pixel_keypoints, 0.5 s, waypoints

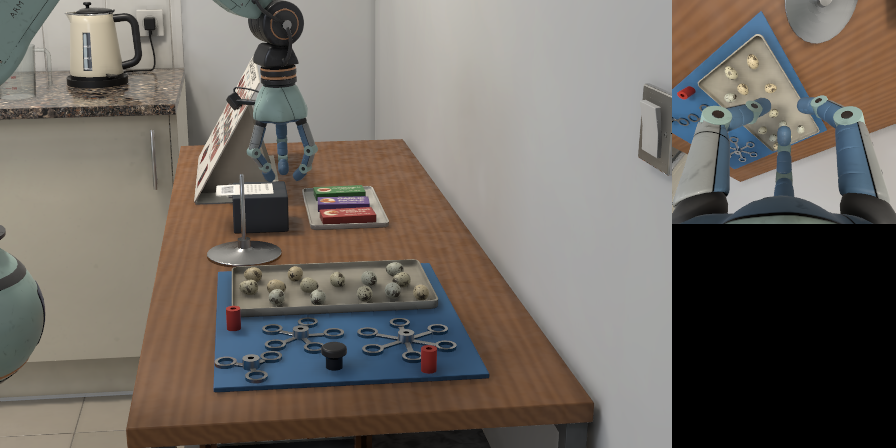R -89 -90 1759, 3 95 32, 83 -21 51, 36, tips 0 -26 146, 23 13 146, -23 13 146. Base. Camera 637, -1 -95 -30

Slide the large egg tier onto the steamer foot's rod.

R506376419489490422526484416t500499500i500500500m500500500 B500500500
